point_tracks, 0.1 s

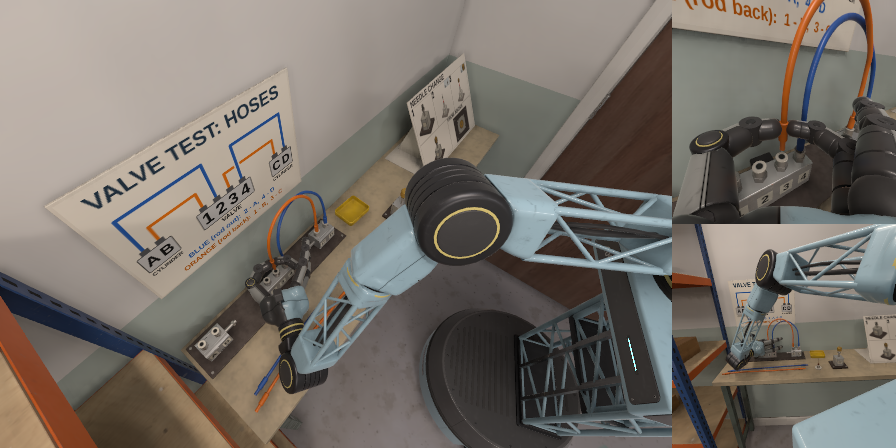R -168 96 790, -35 -77 53, 94 -29 20, 4, tips 0 -15 157, 30 98 175, 0 12 160, -30 94 176. Camera 831, 1 -57 -82
0: (283.1, 301.1, 0.726)
1: (266.7, 261.0, 0.788)
2: (275.7, 258.1, 0.793)
3: (0.000, -0.015, 0.157)
4: (0.030, 0.098, 0.175)
5: (0.000, 0.012, 0.160)
6: (-0.030, 0.094, 0.176)

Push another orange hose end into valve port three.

0: (284.0, 302.6, 0.737)
1: (268.5, 262.7, 0.798)
2: (275.8, 260.3, 0.803)
3: (0.000, 0.002, 0.146)
4: (0.030, 0.097, 0.176)
5: (0.000, -0.016, 0.139)
